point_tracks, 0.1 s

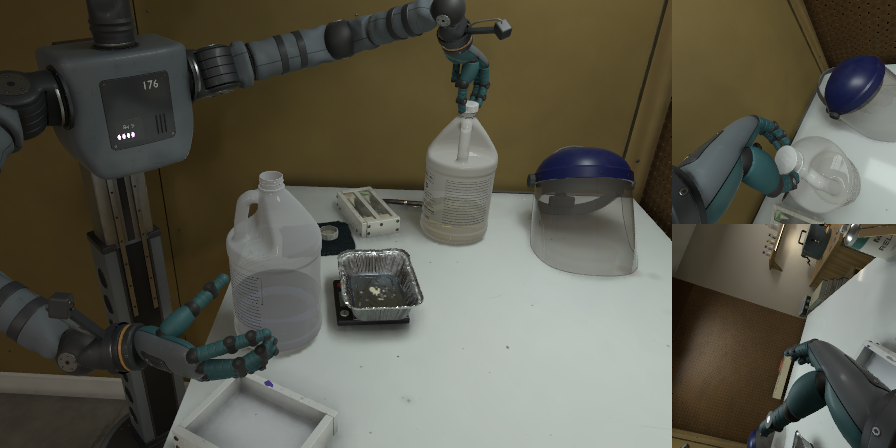R -120 107 707, 80 -53 27, 57 52 -64, 96, tips 15 -13 123, 21 106 124, 4 106 125, -13 107 122, -28 104 102. L 277 -250 1169, -1 88 48, -62 37 -69, 42, tips 15 -18 124, 24 -75 125, 6 -75 125, -10 -40 66, -21 -39 60. Camera 643, 1 -88 -48
0: (154.9, 365.2, 0.674)
1: (219.8, 280.8, 0.744)
2: (262.1, 338.1, 0.670)
3: (0.015, -0.013, 0.123)
4: (0.021, 0.106, 0.124)
5: (0.004, 0.106, 0.125)
6: (-0.013, 0.107, 0.122)
7: (-0.028, 0.104, 0.102)
10: (475.7, 43.2, 1.111)
11: (461.0, 106.0, 1.147)
12: (474.7, 99.5, 1.190)
13: (0.015, -0.018, 0.124)
14: (0.024, -0.075, 0.125)
15: (0.006, -0.075, 0.125)
16: (-0.010, -0.040, 0.066)
17: (-0.021, -0.039, 0.060)

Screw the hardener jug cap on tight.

0: (155.1, 365.4, 0.673)
1: (219.9, 280.9, 0.743)
2: (262.3, 338.2, 0.669)
3: (0.015, -0.012, 0.123)
4: (0.021, 0.105, 0.124)
6: (-0.013, 0.106, 0.122)
10: (475.8, 43.3, 1.111)
11: (463.2, 105.1, 1.154)
12: (472.8, 100.5, 1.183)
13: (0.016, -0.032, 0.122)
14: (0.023, -0.070, 0.124)
15: (0.006, -0.070, 0.124)
16: (-0.010, -0.040, 0.064)
17: (-0.021, -0.039, 0.058)
